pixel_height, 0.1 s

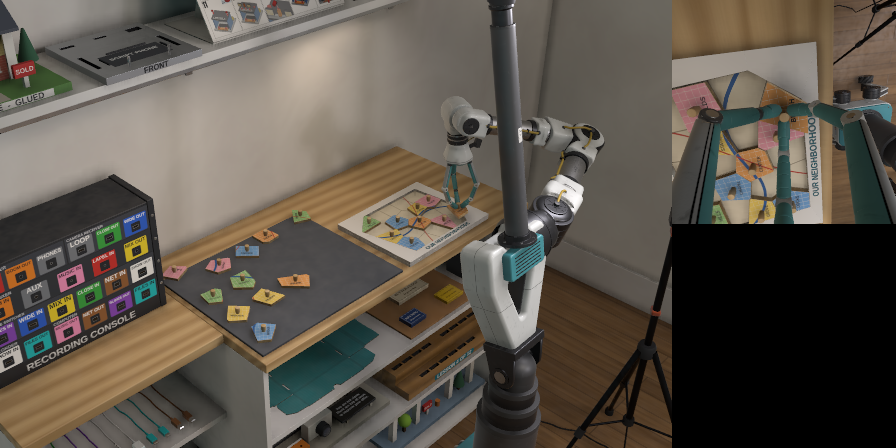R 362 1270 2145, 9 100 -2, 15 -3 -99, 9, tips 0 -10 199, 9 5 199, -10 5 199. Base. Camera 1332, 0 53 85, 100 0 0

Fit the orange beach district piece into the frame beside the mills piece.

R457205056499499500491t500506498i493497498m507495497 B500500500
